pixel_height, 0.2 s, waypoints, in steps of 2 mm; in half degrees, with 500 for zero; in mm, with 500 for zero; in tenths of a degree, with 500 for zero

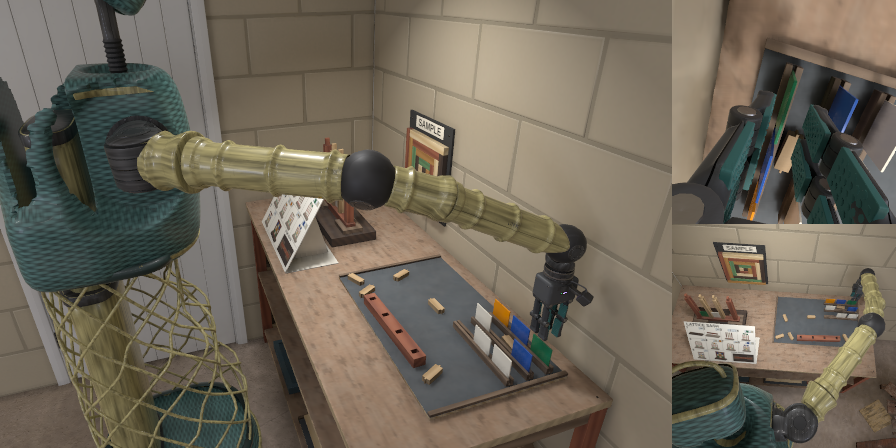R 497 746 923, 0 100 0, -95 0 -32, 26. Base. Camera 1670, -1 44 90, 100 2 0

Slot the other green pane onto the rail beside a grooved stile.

R544328458 B500500500
